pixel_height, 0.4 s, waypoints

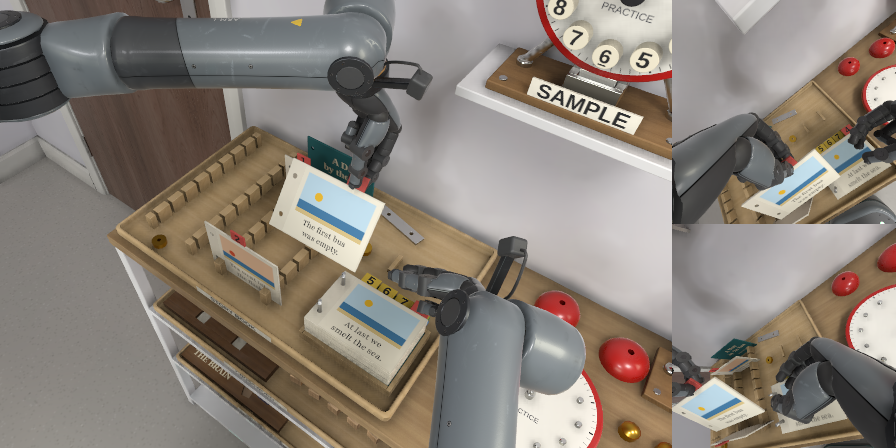R 104 554 393, -79 31 53, 57 67 47, 18, tips 17 30 123, 25 64 125, 6 64 125, -13 40 66. L 41 479 501, -29 87 -39, -51 -49 -71, 0, tips 17 -41 123, 24 -54 124, 6 -54 124, -14 -42 56. Base. Camera 727, 2 75 66, 100 -2 0

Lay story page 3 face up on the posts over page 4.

R380244191532492496501t500500500i500501500m500500500r500500500 L358177248500500500501t505471485i499516493m500514492r500500500 B500500500
